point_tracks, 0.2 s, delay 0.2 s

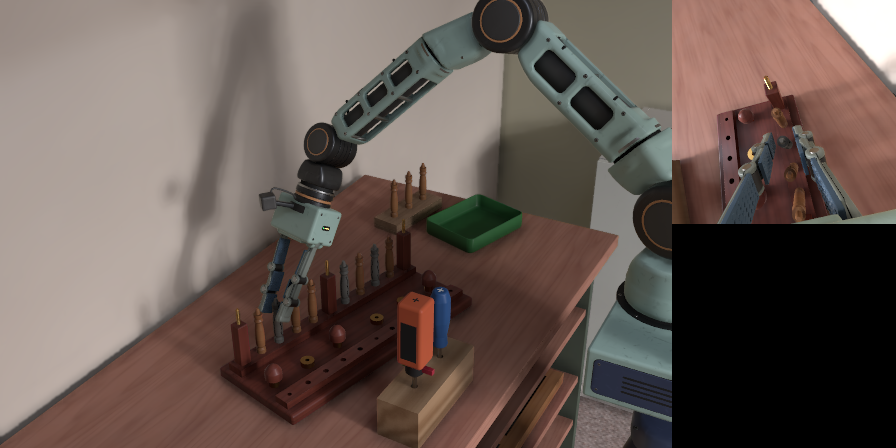R -98 135 1489, -32 94 12, -70 -32 63, 30. Base. Camera 938, -4 -88 -48
0: (298.7, 236.5, 1.475)
1: (286.1, 309.6, 1.473)
2: (266.3, 298.3, 1.505)
base: (0.000, 0.000, 0.000)

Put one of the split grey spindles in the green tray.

0: (299.0, 239.1, 1.477)
1: (281.7, 309.5, 1.482)
2: (271.1, 303.4, 1.499)
